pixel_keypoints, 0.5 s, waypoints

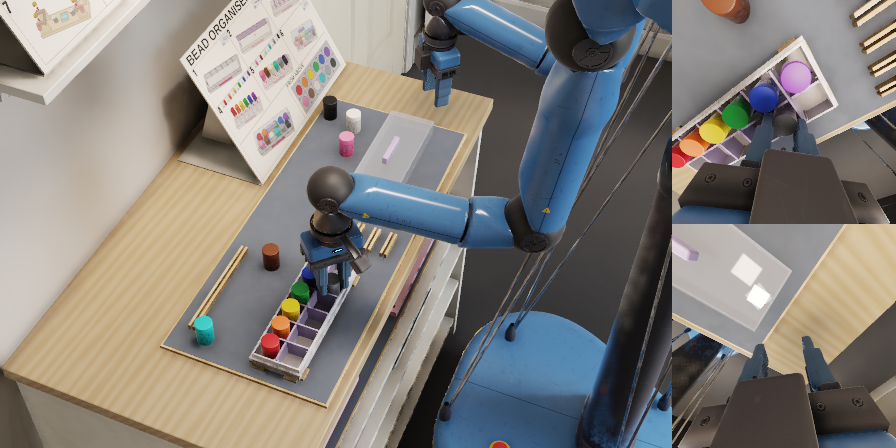R 204 -270 1997, 1 69 73, -37 -67 64, 46. L -6 100 1682, 1 69 73, 93 -27 25, 29. Base. Camera 1344, -1 -69 -72

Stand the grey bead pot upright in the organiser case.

R602231500 L495517501513578502477594500 B500500500
